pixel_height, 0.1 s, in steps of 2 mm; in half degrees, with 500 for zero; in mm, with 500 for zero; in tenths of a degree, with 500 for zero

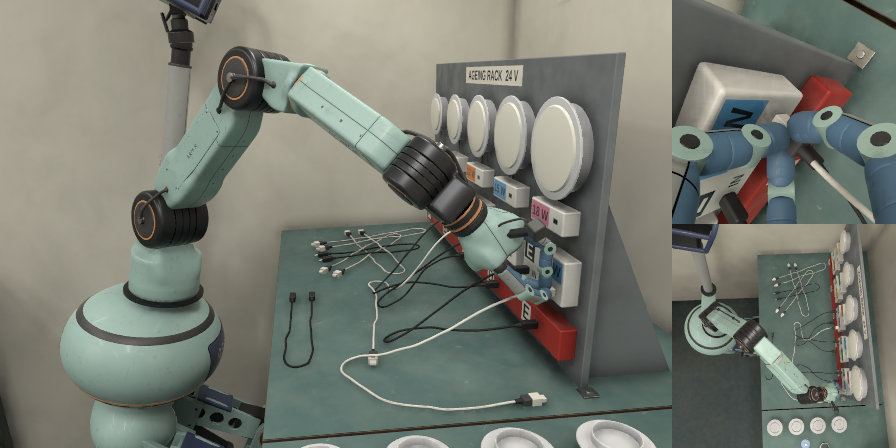R 284 309 681, 71 70 5, -70 72 -5, 4, tips 0 -5 141, 12 4 144, -12 5 143. Base. Camera 1252, -1 29 96, 100 4 0

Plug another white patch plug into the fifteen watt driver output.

R546287470500500500502t500505497i472492480m527492481 B500500500
